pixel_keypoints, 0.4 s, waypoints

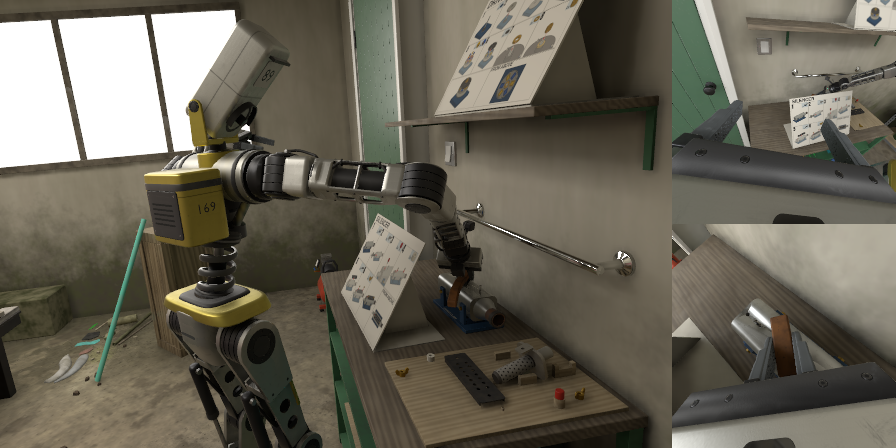R 366 144 1210, 38 55 74, 88 2 -47, 23. L -245 -272 1485, 97 24 -9, -18 36 -91, 110. Base. Camera 552, -9 -97 -21

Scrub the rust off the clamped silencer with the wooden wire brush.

R622546493626578489633578498 L397370500 B500500500
